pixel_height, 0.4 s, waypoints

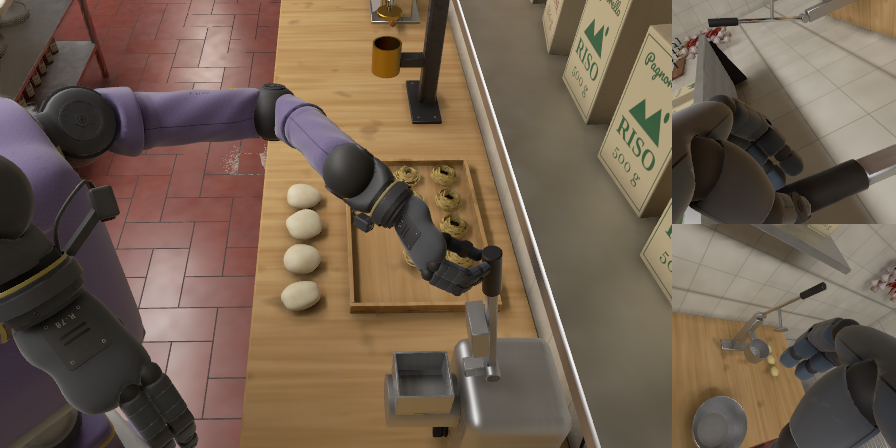R -162 470 241, 0 100 0, 72 0 -70, 83, tips 17 -11 104, 26 92 107, 7 92 107. L 179 617 510, 94 34 2, -2 0 100, 14, tips 16 -24 106, 26 -54 107, 7 -54 107. Camera 1157, 0 73 69, 100 0 0

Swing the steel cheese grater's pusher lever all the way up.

R138401687500500500500 L416265535500500501511t501505500i500493500m500493500
